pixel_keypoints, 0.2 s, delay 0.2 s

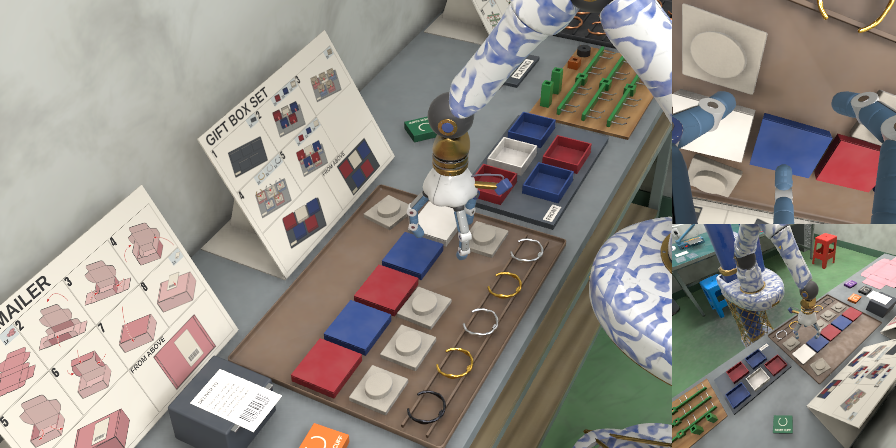R 201 17 1707, 7 76 64, -68 51 -53, 91, tips 0 -54 147, 46 27 146, -46 26 147. Base. Camera 1172, -6 -77 -63

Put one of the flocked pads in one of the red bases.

R586494453596542463576609447t500500500m499500500 B500500500
